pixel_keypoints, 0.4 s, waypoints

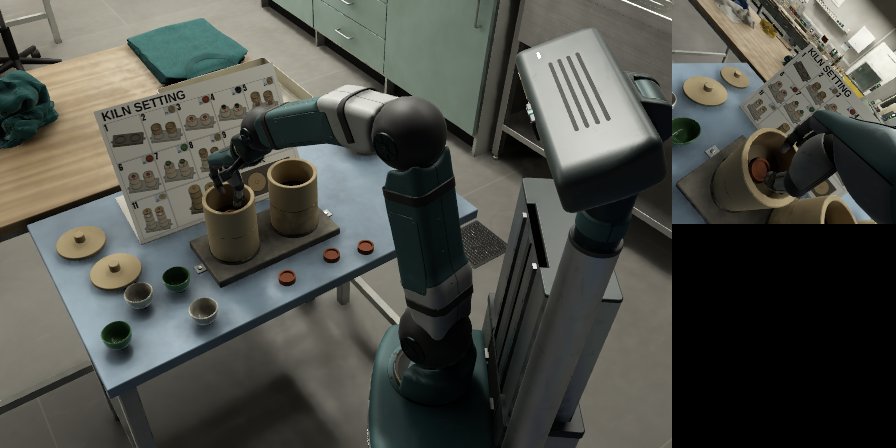R -216 -58 1336, 0 75 66, -69 -48 54, 21, tips 15 21 124, 16 71 125, 6 44 65. Base. Camera 1006, 0 -75 -66

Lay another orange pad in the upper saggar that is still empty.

R399357471412442471399425474t500496501i499504501m500499508
